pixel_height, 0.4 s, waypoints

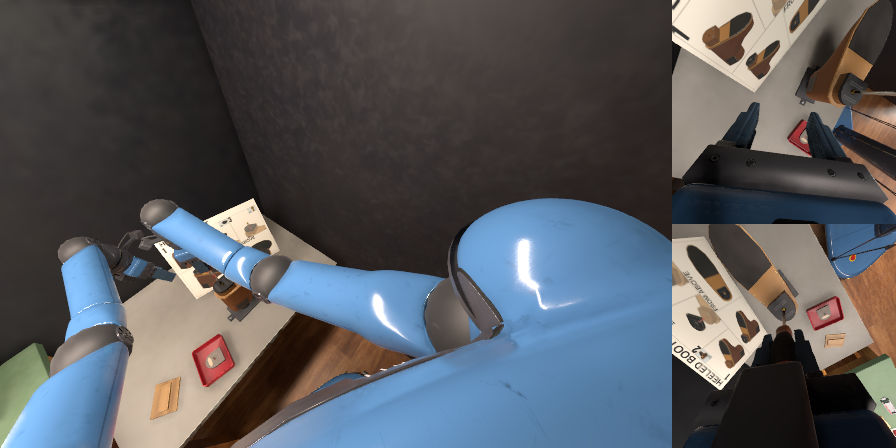R -412 611 359, 0 100 0, 39 0 -92, 30. L -583 685 363, 26 94 22, 91 -16 -37, 66. Base. Camera 986, 0 76 65, 100 0 0

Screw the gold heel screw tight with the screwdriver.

R203263374500392499470 L162273301 B500500500
